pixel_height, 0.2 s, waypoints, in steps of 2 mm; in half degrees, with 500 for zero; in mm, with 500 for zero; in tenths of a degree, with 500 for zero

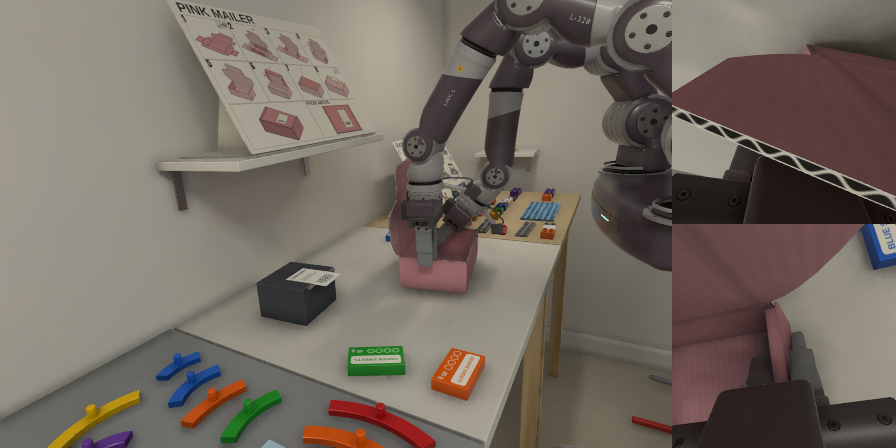R 222 341 983, -59 77 24, 41 3 91, 15. L 160 296 773, 1 100 1, 42 -1 91, 30. Base. Camera 1181, -2 27 96, 100 8 0

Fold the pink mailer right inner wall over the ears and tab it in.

R435239424488496486514 L427252451499495501499 B500500500
